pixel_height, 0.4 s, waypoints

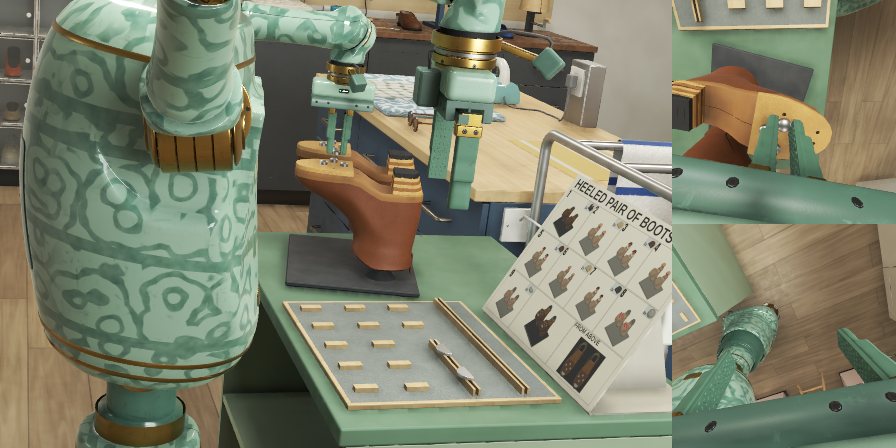R 143 270 1118, 0 100 0, 8 0 -100, 110. L 46 438 1991, -1 100 -1, -100 -1 -3, 13. Base. Camera 702, 3 28 96, 99 -10 0

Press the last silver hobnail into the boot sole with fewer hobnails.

R447180432 L335151255500501499487 B500500500
